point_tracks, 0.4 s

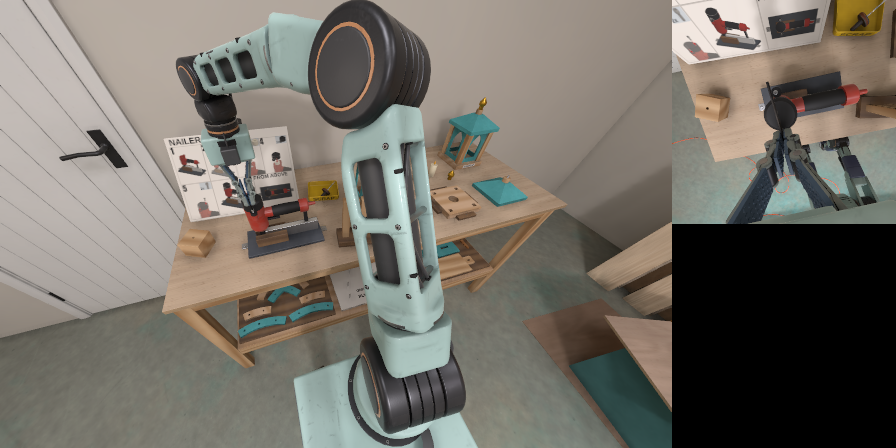R -238 -71 607, -1 69 72, 94 -25 25, 3. Base. Camera 619, 0 -69 -72
0: (232.8, 156.4, 0.521)
1: (242.7, 197.6, 0.604)
2: (251.5, 195.7, 0.610)
base: (0.000, 0.000, 0.000)

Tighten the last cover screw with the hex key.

0: (233.5, 156.7, 0.523)
1: (243.8, 197.5, 0.607)
2: (251.4, 195.9, 0.612)
